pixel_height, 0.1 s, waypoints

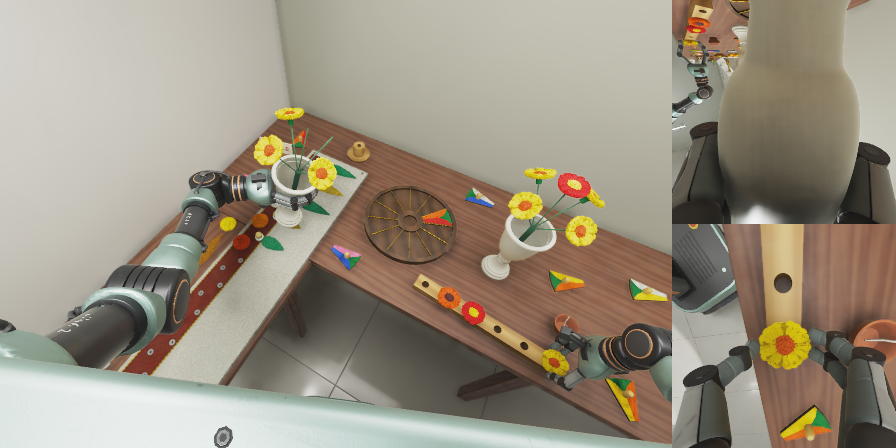R 503 785 134, -12 99 8, 57 0 82, 52, tips 0 -35 146, 12 34 147, -12 34 147. L -60 582 494, 99 6 14, -13 -13 98, 42, tips 0 34 143, 12 -22 143, -12 -28 144. Base. Camera 823, 0 84 55, 100 0 0

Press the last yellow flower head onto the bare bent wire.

R556362038500500500482t500515496i500489498m500490499 L310182242500500500486t500469491i500517495m500525492 B500500500
